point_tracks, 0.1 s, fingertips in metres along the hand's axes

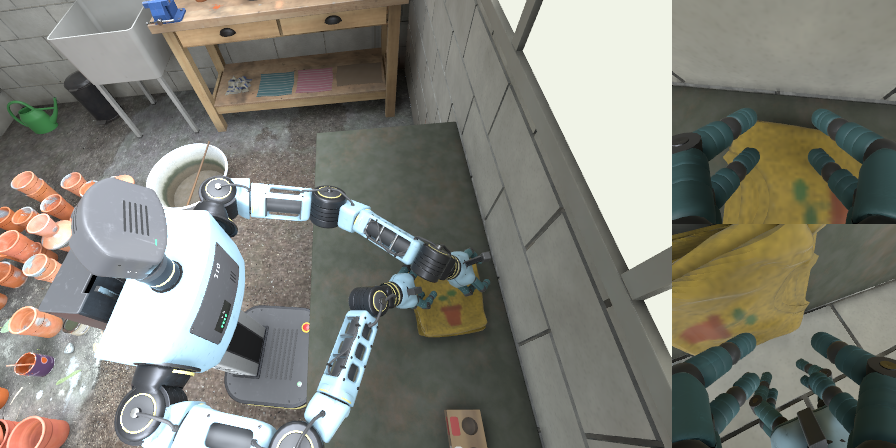R 235 158 859, 74 -6 67, -16 -98 10, 41, tips 18 -29 131, 19 29 131, -19 29 131, -19 -29 131. L 369 130 856, 73 20 65, 14 89 -43, 41, tips 18 29 131, 19 -29 131, -19 -28 132, -19 29 131. Base. Camera 1805, -11 -50 -86
0: (395.8, 291.5, 0.779)
1: (425.7, 294.1, 0.856)
2: (421.4, 271.0, 0.862)
3 thumb: (0.018, -0.029, 0.131)
4 index: (0.019, 0.029, 0.131)
5 middle: (-0.019, 0.029, 0.131)
6 ring: (-0.019, -0.029, 0.131)
10: (452.1, 267.0, 0.778)
11: (478.5, 283.5, 0.843)
12: (471.0, 261.4, 0.870)
13 thumb: (0.018, 0.029, 0.131)
14 index: (0.019, -0.029, 0.131)
15 middle: (-0.019, -0.028, 0.132)
16 ring: (-0.019, 0.029, 0.131)
base: (0.000, 0.000, 0.000)

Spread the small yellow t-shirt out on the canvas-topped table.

0: (395.9, 292.0, 0.778)
1: (425.8, 294.6, 0.856)
2: (421.5, 271.5, 0.861)
10: (452.1, 267.6, 0.777)
11: (478.5, 284.0, 0.842)
12: (471.0, 261.8, 0.868)
14 index: (0.019, -0.028, 0.131)
15 middle: (-0.019, -0.029, 0.132)
16 ring: (-0.019, 0.028, 0.131)
base: (-0.005, 0.033, 0.000)
